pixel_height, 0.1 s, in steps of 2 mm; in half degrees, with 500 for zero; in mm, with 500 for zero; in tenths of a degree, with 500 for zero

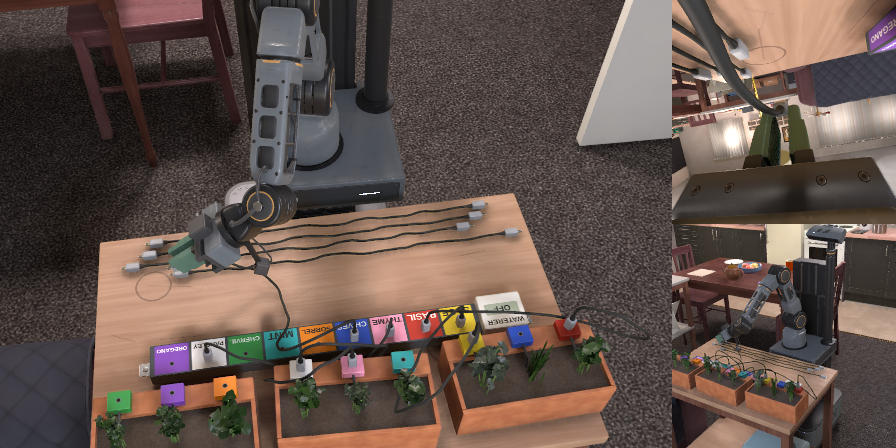R -259 1033 729, -82 55 -17, 18 -4 -98, 12. Base. Camera 1886, 0 79 61, 100 0 0

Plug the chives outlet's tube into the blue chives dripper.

R199246447494510486488 B500500500
